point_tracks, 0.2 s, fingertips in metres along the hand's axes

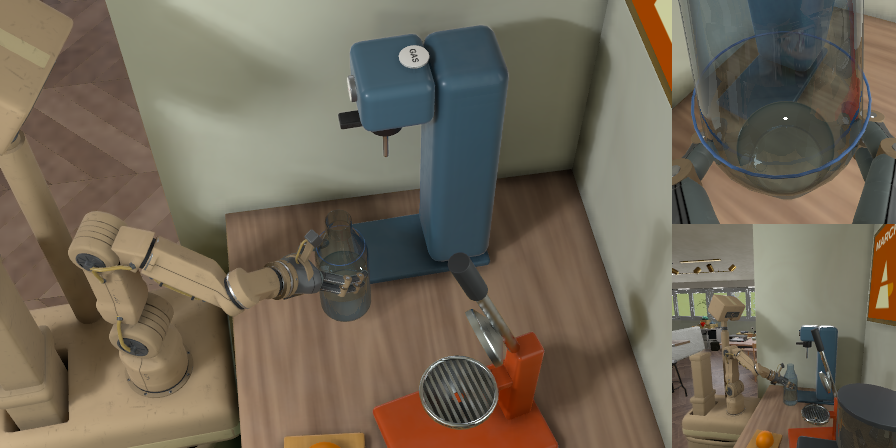R 8 63 1672, 69 -17 70, 64 60 -49, 80, tips 0 -48 123, 10 45 123, -10 47 123. Camera 1540, -5 -59 -81
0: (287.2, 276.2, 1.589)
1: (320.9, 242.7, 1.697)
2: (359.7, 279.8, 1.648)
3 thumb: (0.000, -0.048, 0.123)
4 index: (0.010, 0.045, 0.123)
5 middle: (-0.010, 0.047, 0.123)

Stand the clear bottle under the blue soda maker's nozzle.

0: (294.8, 267.7, 1.597)
1: (330.1, 237.3, 1.702)
2: (363.5, 268.2, 1.661)
3 thumb: (0.000, -0.023, 0.121)
4 index: (0.010, 0.026, 0.123)
5 middle: (-0.010, 0.027, 0.124)
